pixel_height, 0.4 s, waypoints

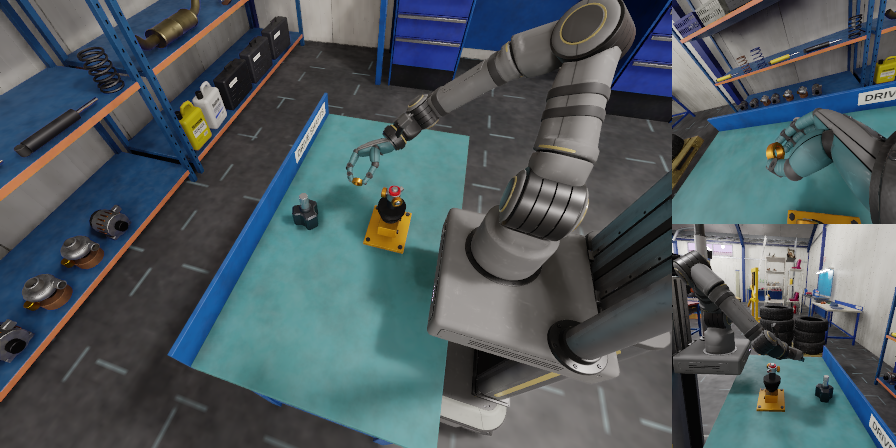R 36 540 530, -31 48 -82, -86 22 45, 20, tips 12 23 104, 18 56 105, 3 55 105. Base. Camera 747, -3 81 59, 100 4 0

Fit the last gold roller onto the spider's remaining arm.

R390165198472528489486t502512497i500491498m500497499 B500500500
